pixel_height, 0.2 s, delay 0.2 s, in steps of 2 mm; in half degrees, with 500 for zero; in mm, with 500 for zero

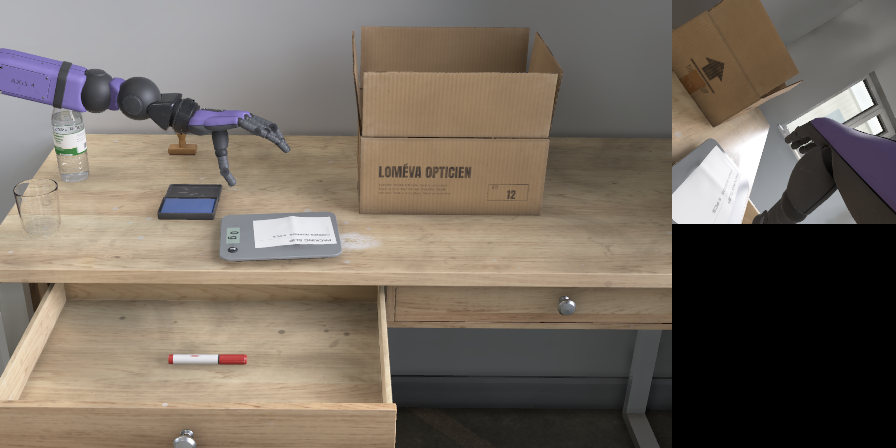R -137 681 1507, 53 80 -28, 85 -51 16, 93, tips 15 -10 122, 21 103 119, 4 105 123, -12 106 119, -29 101 98. Camera 1642, 0 47 88, 100 0 0

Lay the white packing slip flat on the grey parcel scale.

done
